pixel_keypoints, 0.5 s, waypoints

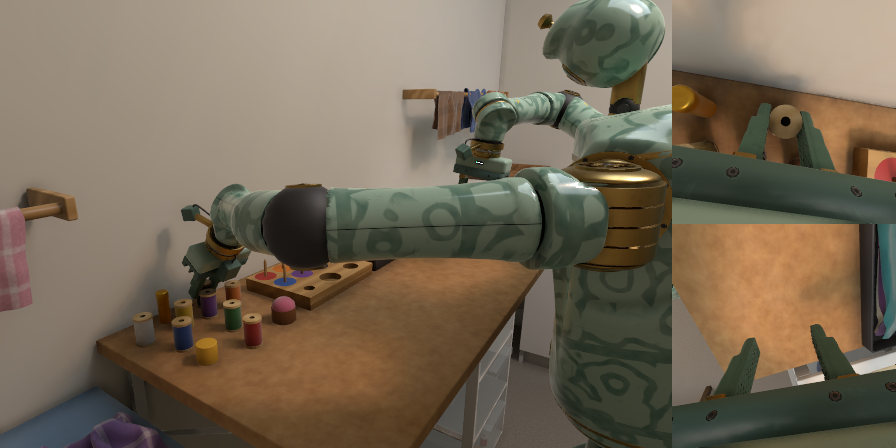R 314 -38 1015, -10 94 34, -79 -28 54, 55. L -255 123 854, -45 69 56, 62 -21 76, 29. Base. Camera 1238, -1 -96 -26

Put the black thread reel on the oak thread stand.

R647397500651480500620468500 L389467483375534472366538496 B500500500
